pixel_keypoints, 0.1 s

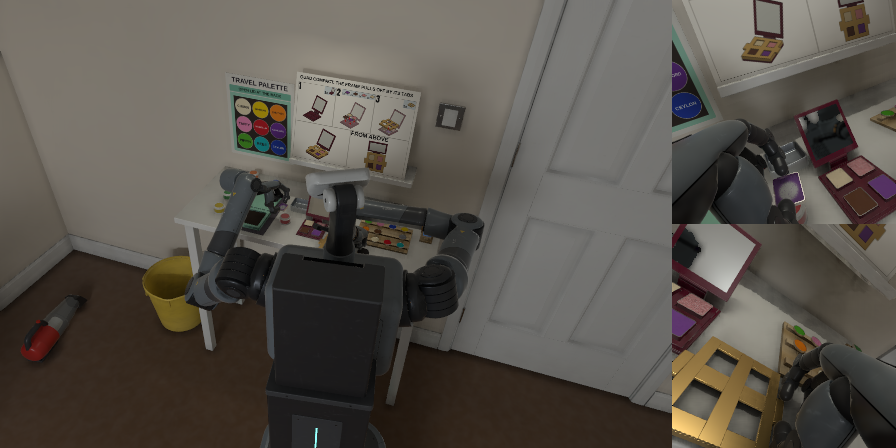R 52 89 1558, -2 74 67, 51 -57 64, 10, tips 17 27 108, 25 63 109, 6 44 70, -13 41 62. L -186 -60 1603, 39 74 55, -38 67 -64, 13, tips 17 -25 108, 26 -65 109, 6 -44 69, -13 -41 60. Base. Camera 1021, 6 -79 -61

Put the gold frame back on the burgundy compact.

R516497497513539500517534495t501509497i499491496m500500500r500501498 L429431500444476502446469498t500497499i500503499m500500500r500500500 B500500500
